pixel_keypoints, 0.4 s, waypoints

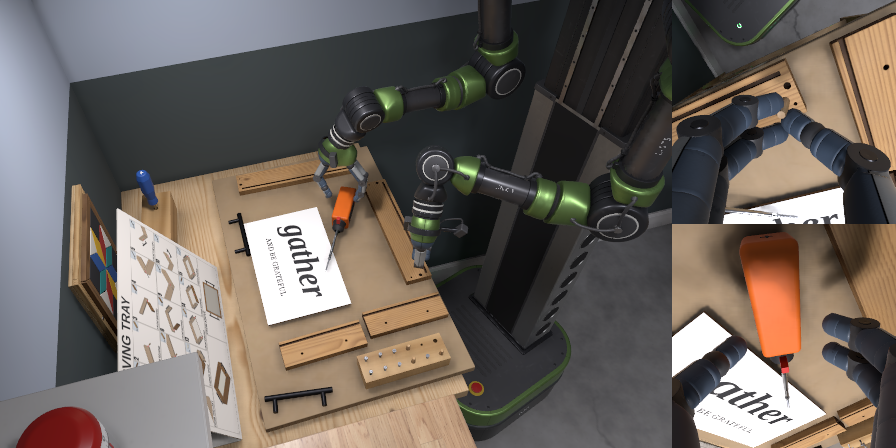R 17 -75 1366, 12 78 61, 96 6 -26, 55, tips 0 -36 145, 12 36 147, -12 36 146. L 185 74 1235, 4 59 81, -23 79 -57, 0, tips 0 7 145, 12 -9 147, -12 -3 144. Base. Camera 1951, -3 -64 -77

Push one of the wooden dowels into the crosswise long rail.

R500389500490451501523453499t500500500i500500500m500500500 L585514514582565514583553514t500493497i500512495m500502499 B500500500
